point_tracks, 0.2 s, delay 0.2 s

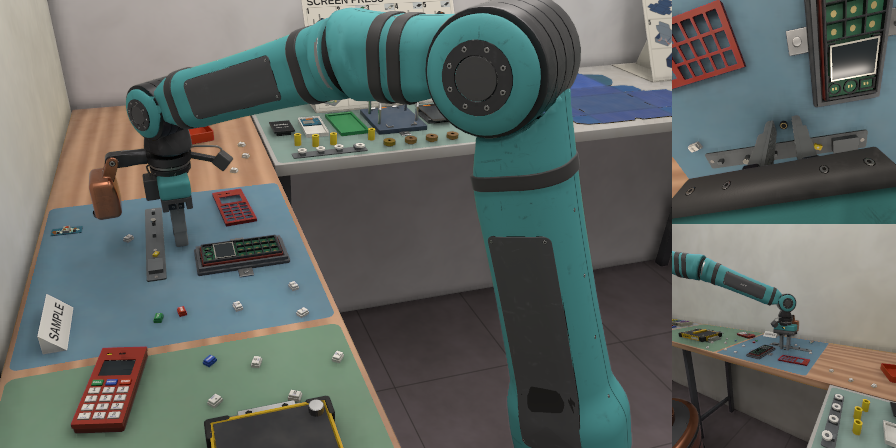R -263 17 1061, 0 87 49, 31 47 -83, 23. Camera 1372, 0 -87 -49
0: (169.9, 168.5, 1.002)
1: (178.0, 227.2, 1.079)
2: (180.8, 239.5, 1.044)

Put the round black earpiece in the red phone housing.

0: (169.7, 168.3, 1.003)
1: (178.4, 229.3, 1.073)
2: (180.1, 237.1, 1.050)
